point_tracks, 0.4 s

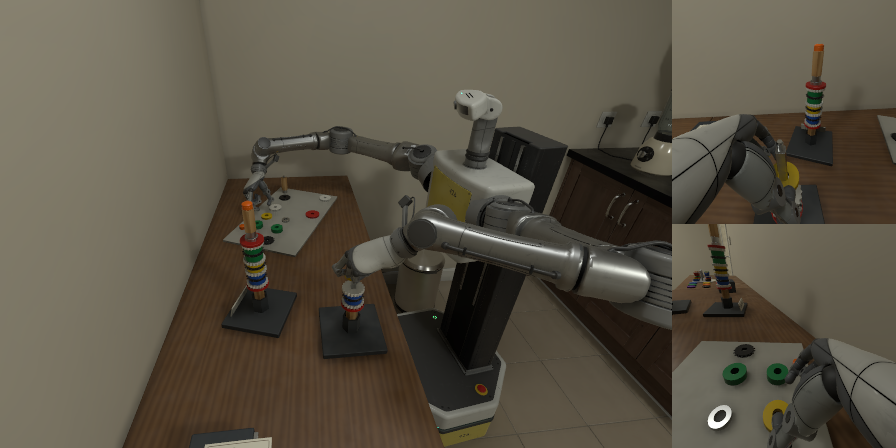R -289 -66 1354, 38 90 19, -61 40 -69, 27, tips 15 21 122, 17 81 123, 7 47 81, -11 43 71. L 41 109 789, -21 49 84, 92 -19 34, 22, tips 15 -24 123, 17 -77 123, 7 -49 68, -11 -47 60. Base. Camera 710, 2 -85 -52
0: (250.4, 178.9, 1.331)
1: (267.5, 204.5, 1.371)
2: (258.7, 208.8, 1.338)
3: (0.015, 0.021, 0.122)
4: (0.017, 0.081, 0.123)
5: (0.007, 0.047, 0.081)
6: (-0.011, 0.043, 0.071)
10: (367.9, 247.6, 0.688)
11: (360.8, 267.6, 0.797)
12: (344.4, 271.8, 0.782)
13: (0.015, -0.024, 0.123)
14: (0.017, -0.077, 0.123)
15: (0.007, -0.049, 0.068)
16: (-0.011, -0.047, 0.060)
base: (0.000, 0.000, 0.000)

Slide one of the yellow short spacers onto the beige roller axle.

0: (251.2, 181.5, 1.342)
1: (268.2, 206.8, 1.382)
2: (259.5, 211.1, 1.350)
6: (-0.011, 0.044, 0.071)
10: (367.1, 261.6, 0.706)
11: (357.4, 280.0, 0.812)
12: (347.1, 282.8, 0.803)
13: (0.015, -0.032, 0.121)
14: (0.018, -0.070, 0.121)
15: (0.007, -0.048, 0.068)
16: (-0.011, -0.046, 0.060)
